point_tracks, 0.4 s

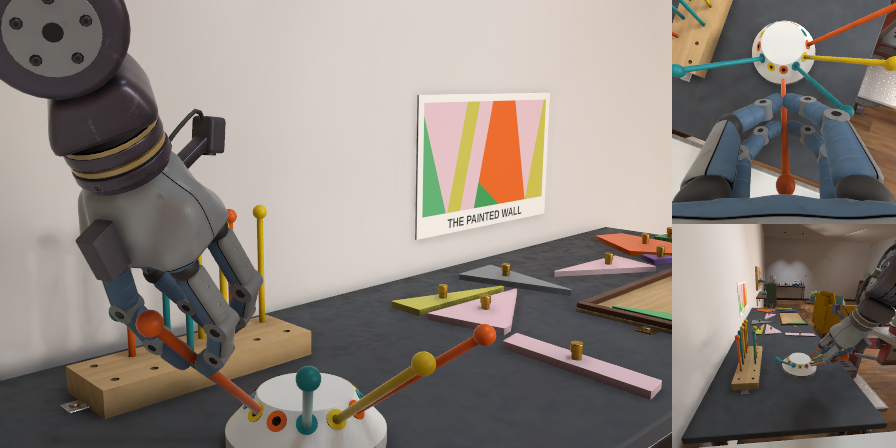R -94 81 543, 22 77 60, 89 9 -44, 0, tips 18 -7 146, 18 6 146, -18 10 147, -18 -10 147. Base. Camera 326, 0 -98 -18
0: (143.4, 204.0, 0.471)
1: (193.6, 332.0, 0.547)
2: (216.1, 336.3, 0.538)
3: (0.018, -0.007, 0.146)
4: (0.018, 0.006, 0.146)
5: (-0.018, 0.010, 0.147)
6: (-0.018, -0.010, 0.147)
base: (0.000, 0.000, 0.000)

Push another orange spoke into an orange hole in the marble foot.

0: (154.8, 222.8, 0.485)
1: (205.1, 343.7, 0.562)
2: (227.0, 347.9, 0.553)
3: (0.018, -0.006, 0.145)
4: (0.018, 0.004, 0.144)
5: (-0.018, 0.004, 0.145)
6: (-0.018, -0.004, 0.144)
